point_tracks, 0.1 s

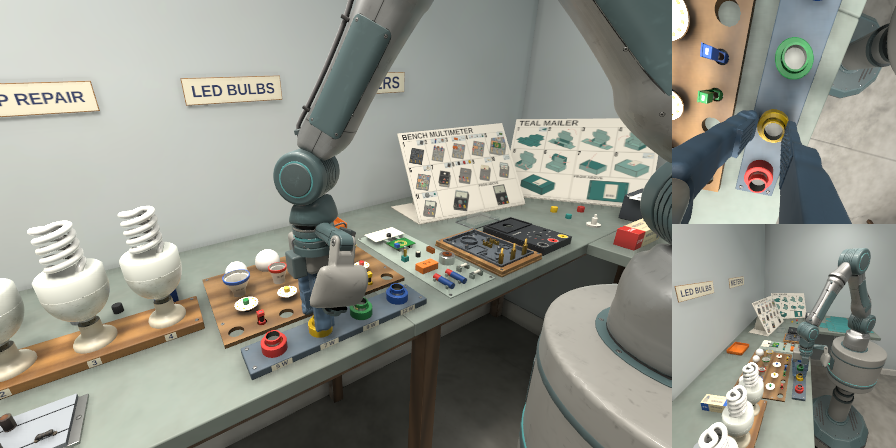R -22 162 547, 7 94 34, 48 27 -83, 33. Base. Camera 385, -6 -93 -37
0: (315.3, 254.7, 0.506)
1: (315.2, 311.4, 0.569)
2: (329.5, 327.7, 0.525)
base: (0.000, 0.000, 0.000)

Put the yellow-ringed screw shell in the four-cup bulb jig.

0: (315.5, 251.7, 0.502)
1: (315.3, 309.0, 0.566)
2: (329.7, 325.3, 0.521)
